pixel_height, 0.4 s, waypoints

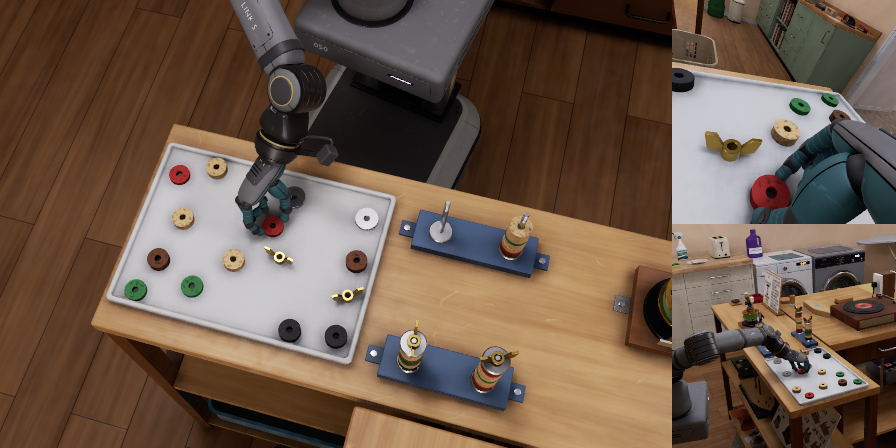R -120 1086 480, 19 93 -31, -85 0 -53, 17, tips 13 18 104, 12 59 105, 5 36 57. Base. Camera 1107, -2 92 40, 100 2 0

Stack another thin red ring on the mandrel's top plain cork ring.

R301213065499500500486t500504499i500496499m500501499 B500500500
